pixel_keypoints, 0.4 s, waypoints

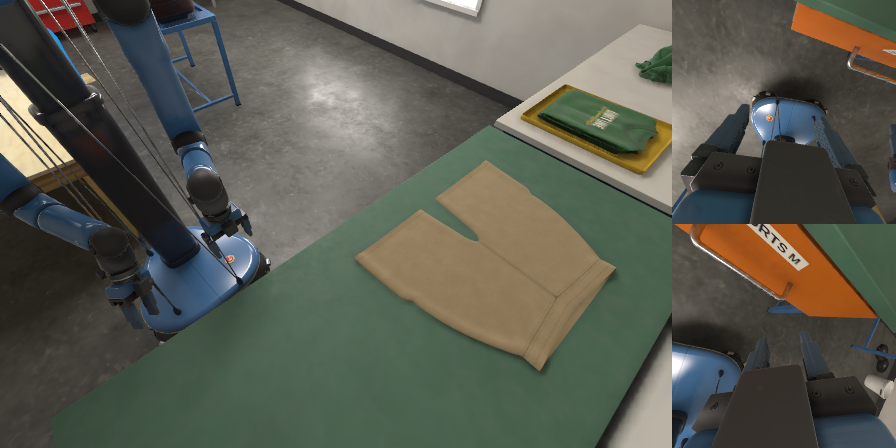R -506 248 816, 15 91 37, -17 40 -90, 45. L -293 51 873, 2 61 79, -70 57 -43, 94. Base. Camera 970, -2 -61 -79

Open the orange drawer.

R315581581339632546329646543 L383485500
